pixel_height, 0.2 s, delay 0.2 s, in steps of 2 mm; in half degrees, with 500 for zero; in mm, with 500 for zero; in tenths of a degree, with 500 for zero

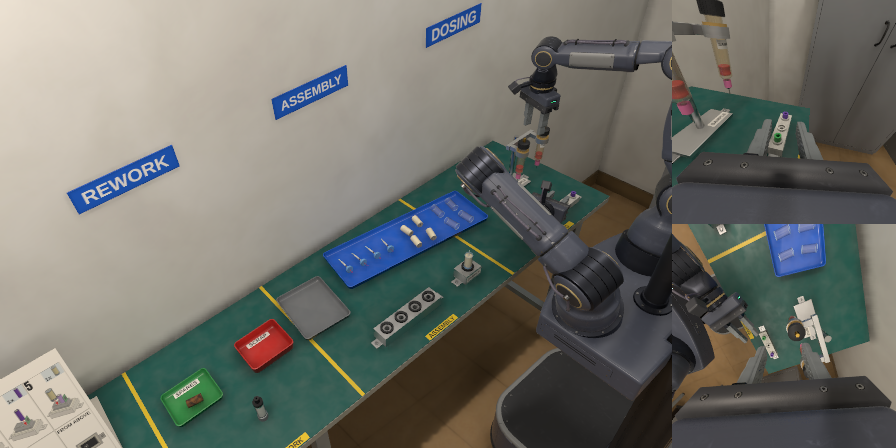R 500 873 1323, 0 100 1, -38 0 92, 50. L 581 1080 1232, 63 26 73, 76 0 -65, 34. Base. Camera 1985, -6 67 74, 100 10 0

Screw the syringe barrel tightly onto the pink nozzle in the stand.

R544123565500500500500 L557196452 B500500500
